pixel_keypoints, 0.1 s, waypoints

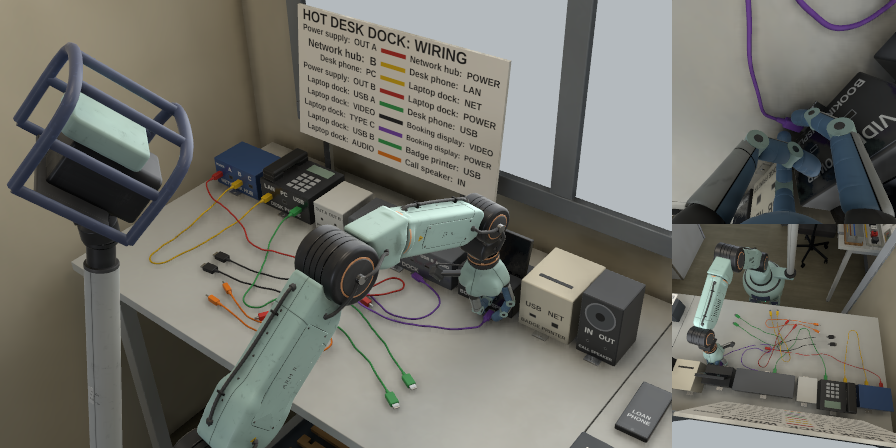R 297 181 1717, 14 76 64, 61 -57 55, 28, tips 0 28 102, 16 9 146, -17 10 147. Base. Camera 1179, -7 -81 -58

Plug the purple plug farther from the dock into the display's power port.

R646571500642646502653625500t500500498i500500500m500500500 B500500500
